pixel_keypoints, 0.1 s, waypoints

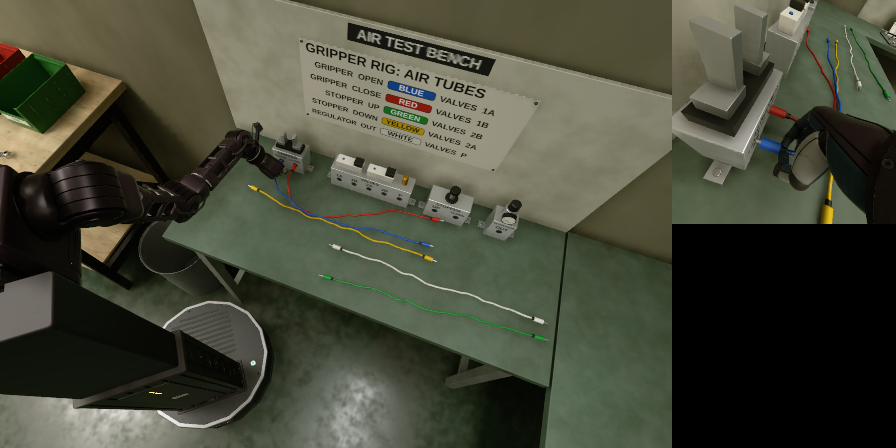R -198 -185 1240, -1 10 100, 85 53 -4, 0, tips 12 30 89, 16 45 92, 6 37 53, -9 36 47, -18 35 43. Base. Camera 1046, 1 -46 -89

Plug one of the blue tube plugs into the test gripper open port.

R436399503439411502444416502t504512495i503487491m500500500r500500500l501499500 B500500500
